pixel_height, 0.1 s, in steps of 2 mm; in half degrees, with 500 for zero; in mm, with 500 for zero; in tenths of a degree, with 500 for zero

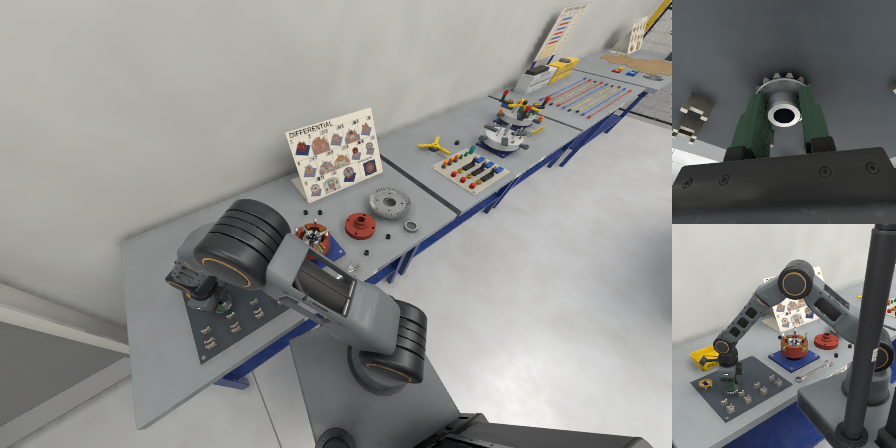R -354 681 250, 0 100 1, 13 0 99, 29. Base. Camera 1564, 0 77 63, 100 0 0

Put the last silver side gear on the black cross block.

R218300445500500500471
